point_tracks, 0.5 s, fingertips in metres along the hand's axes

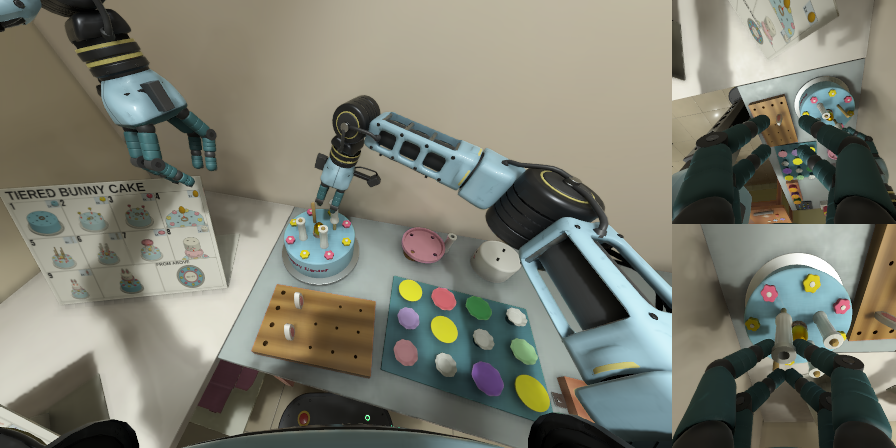R -20 -56 567, -26 59 77, -24 73 -64, 16, tips 19 -16 131, 19 16 131, -19 7 131, -19 -5 131. L -236 -89 366, 16 71 69, 45 -67 59, 29, tips 19 23 131, 19 -22 131, -19 -22 131, -19 23 131. Base. Camera 579, 0 -66 -75
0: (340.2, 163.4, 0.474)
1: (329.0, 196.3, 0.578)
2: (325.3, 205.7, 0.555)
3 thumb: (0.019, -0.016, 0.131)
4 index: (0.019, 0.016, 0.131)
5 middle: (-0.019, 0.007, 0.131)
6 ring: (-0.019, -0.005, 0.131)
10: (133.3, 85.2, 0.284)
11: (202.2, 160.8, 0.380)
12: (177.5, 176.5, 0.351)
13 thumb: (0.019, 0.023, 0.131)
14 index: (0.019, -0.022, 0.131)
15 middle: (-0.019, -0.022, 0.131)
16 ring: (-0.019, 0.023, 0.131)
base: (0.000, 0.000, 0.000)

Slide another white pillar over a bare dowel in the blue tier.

0: (340.1, 177.2, 0.500)
1: (328.6, 208.1, 0.599)
2: (326.6, 213.6, 0.586)
3 thumb: (0.019, -0.012, 0.129)
4 index: (0.019, 0.009, 0.128)
5 middle: (-0.019, 0.003, 0.129)
6 ring: (-0.019, 0.001, 0.128)
10: (133.4, 85.2, 0.284)
11: (202.4, 160.7, 0.381)
12: (177.5, 176.6, 0.351)
14 index: (0.019, -0.023, 0.132)
15 middle: (-0.019, -0.023, 0.132)
